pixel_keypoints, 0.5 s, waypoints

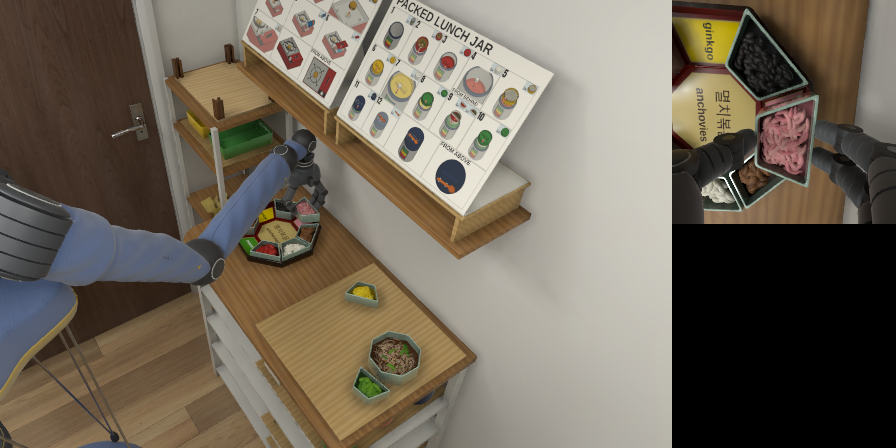R -106 -59 1916, -3 72 69, 85 -35 40, 54, tips 0 -38 176, 15 38 178, -15 38 178. Base. Camera 1369, 4 -72 -69

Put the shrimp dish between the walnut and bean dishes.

R467441510460486512475477509t500516496i500487497m500487497 B500500500
